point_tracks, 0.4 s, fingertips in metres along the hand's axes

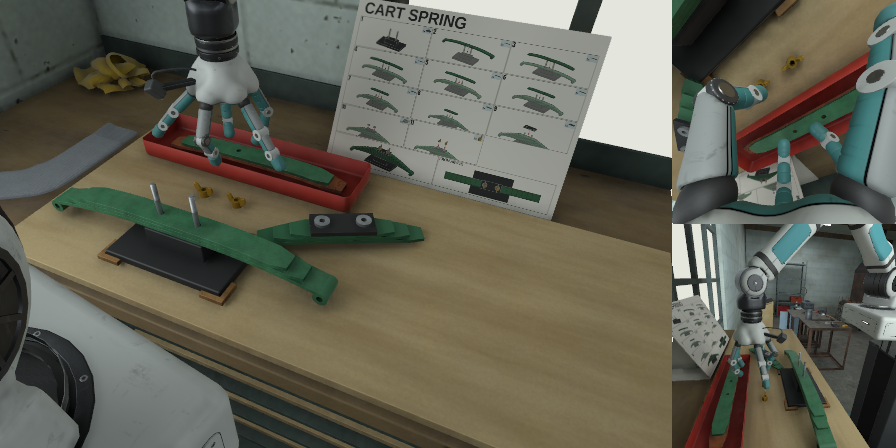R -171 -131 806, -2 76 66, 39 -60 70, 71, tips 0 -44 146, 112 -36 129, 25 35 146, -25 35 147, -109 -35 133. Base. Camera 546, 2 -75 -66
0: (220.2, 72.4, 0.727)
1: (214.3, 156.7, 0.774)
2: (244.4, 129.7, 0.837)
3 thumb: (0.000, -0.044, 0.146)
4 index: (0.112, -0.036, 0.129)
5 middle: (0.025, 0.035, 0.146)
6 ring: (-0.025, 0.035, 0.147)
7 little: (-0.109, -0.035, 0.133)
base: (0.000, 0.000, 0.000)

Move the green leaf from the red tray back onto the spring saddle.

0: (246.5, 76.5, 0.808)
1: (239.8, 152.4, 0.856)
2: (265.8, 127.9, 0.919)
4 index: (0.112, -0.036, 0.130)
5 middle: (0.025, 0.035, 0.147)
6 ring: (-0.026, 0.035, 0.147)
7 little: (-0.111, -0.036, 0.131)
